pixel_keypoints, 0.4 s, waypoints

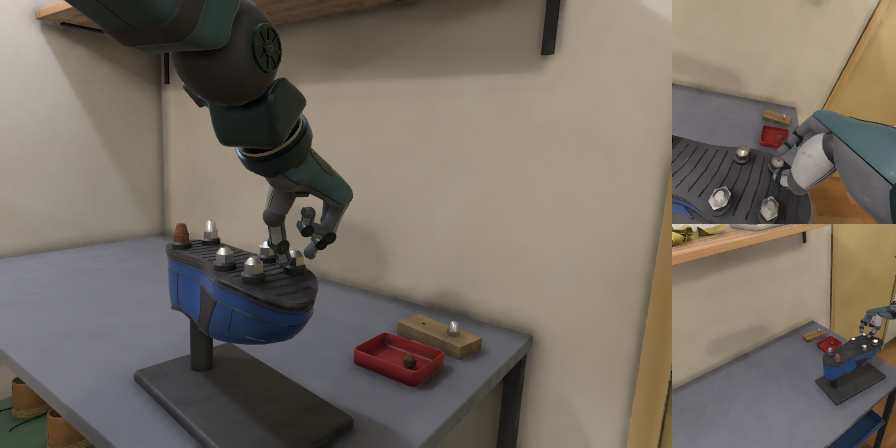R -44 28 514, -27 81 53, 85 -6 52, 10, tips 7 31 122, 16 66 125, 7 45 64. Base. Camera 328, 4 -98 -17

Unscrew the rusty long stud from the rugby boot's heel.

R448347565412501526437497541t508495502i499501500m500500506
